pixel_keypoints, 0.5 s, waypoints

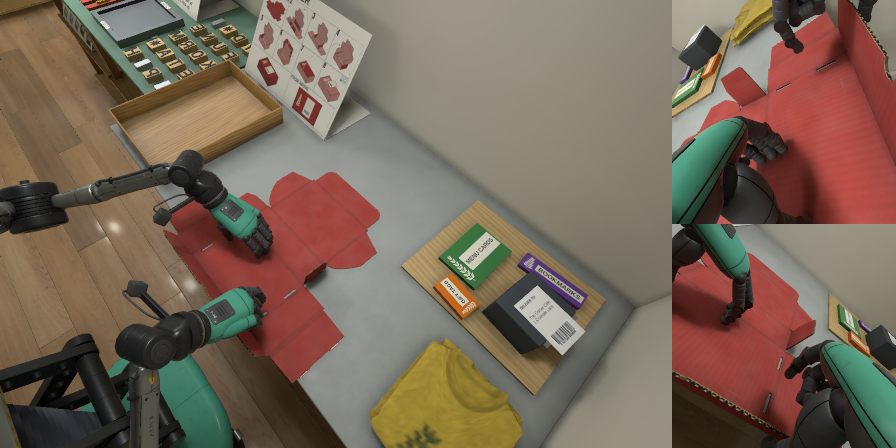R -182 179 677, 5 44 90, 75 -61 25, 44, tips 12 8 123, 15 89 124, 6 44 75, -10 40 66, -22 39 60. L -213 50 801, -4 52 85, -87 -43 23, 71, tips 15 -3 124, 20 -88 125, 4 -89 124, -12 -90 122, -28 -92 108. Base. Camera 734, 4 -52 -85

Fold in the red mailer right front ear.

R422632504415677487444642502t503496500i500500500m500500500r500499500l500500500 L398495521395523516423547519t500497500i500501500m500500500r500500500l501500500 B500500500
